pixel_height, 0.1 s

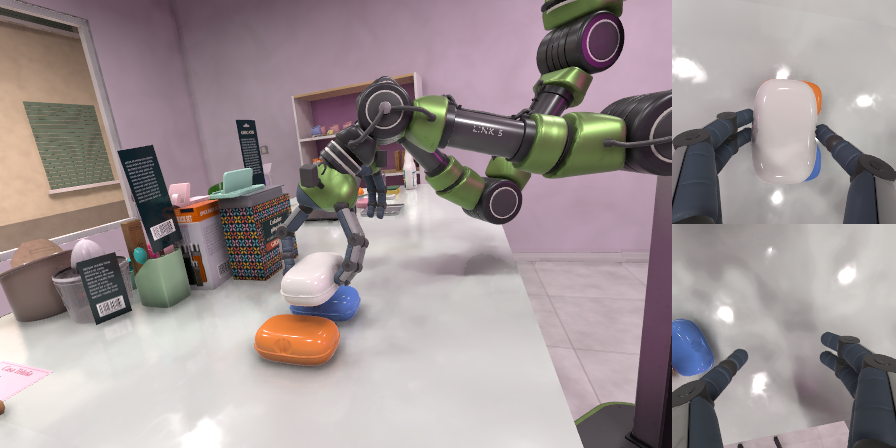R 41 150 665, -8 100 5, 53 0 85, 80, tips 0 -49 145, 12 48 147, -12 48 147. L -48 166 436, -24 90 -36, -92 -9 39, 65, tips 0 42 145, 12 -39 147, -12 -40 147. Camera 264, -3 23 97, 99 12 0

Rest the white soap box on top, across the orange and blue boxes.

R364215114500500500501t500499500i500500500m500500500 L306268097500500501485t500489499i500510499m500510499
